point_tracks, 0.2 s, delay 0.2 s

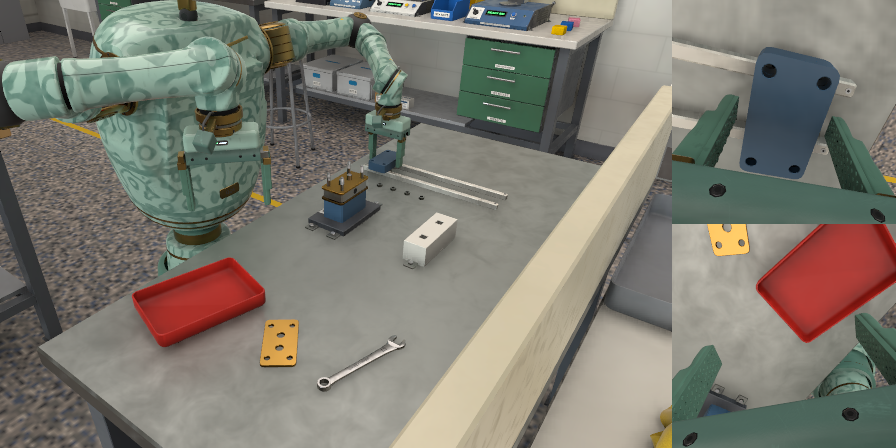R -173 -41 876, 0 86 51, -99 9 -14, 110. L 134 -176 1453, 0 86 52, -81 -31 51, 72. Base. Camera 629, 0 -86 -51
0: (220.0, 127.6, 0.815)
1: (268.6, 194.8, 0.885)
2: (187.3, 201.2, 0.867)
10: (387.1, 114.8, 1.391)
11: (370.5, 153.5, 1.476)
12: (399.6, 161.9, 1.430)
base: (0.000, 0.000, 0.000)

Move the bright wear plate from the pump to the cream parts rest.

0: (219.9, 127.5, 0.815)
1: (268.6, 194.7, 0.884)
2: (187.2, 201.1, 0.867)
10: (387.5, 103.8, 1.374)
11: (370.6, 143.6, 1.460)
12: (400.1, 151.8, 1.413)
